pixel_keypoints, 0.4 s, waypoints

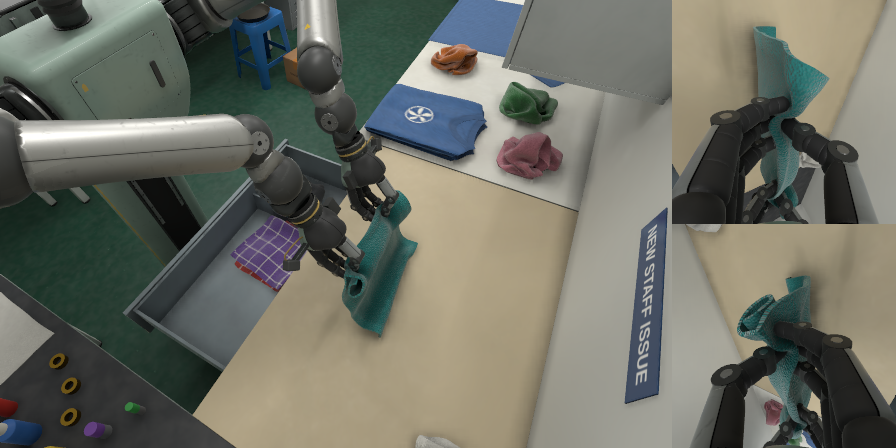R 29 79 696, 51 64 57, -71 -6 70, 3, tips 0 -6 143, 23 0 143, 0 15 148, -23 5 145. L 99 -27 771, 43 74 51, 76 2 -65, 2, tips 0 6 142, 23 -4 144, 0 -14 147, -23 -7 145. Base. Camera 1592, -4 -59 -81

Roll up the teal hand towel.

R475506530506562541500560533t500517490i500498499m500481492r500491495 L517417528537482540531482533t500484491i500505497m500514494r500508496
